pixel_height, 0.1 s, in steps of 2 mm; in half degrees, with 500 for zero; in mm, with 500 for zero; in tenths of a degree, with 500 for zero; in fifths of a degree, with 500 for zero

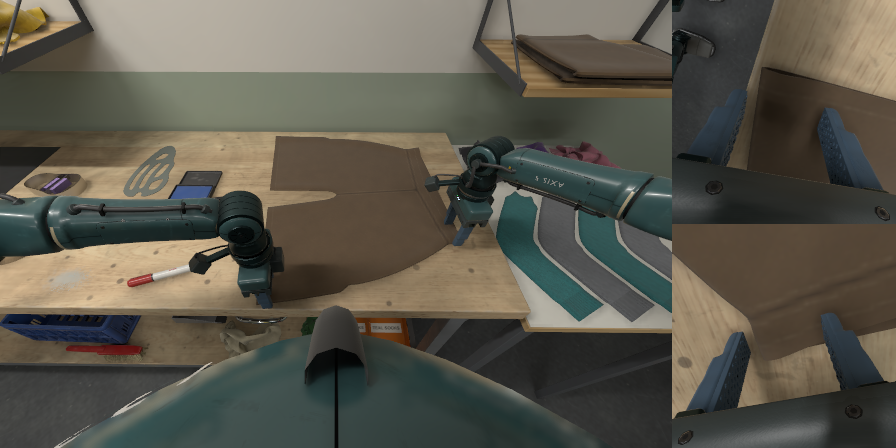R 282 502 420, 0 100 -1, -4 1 100, 56. L -139 499 265, -1 100 0, -12 0 99, 56. Base. Head 0 49. Camera 1182, 0 75 66, 100 0 0

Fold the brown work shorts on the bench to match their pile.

R453230339 L266287341 E499500
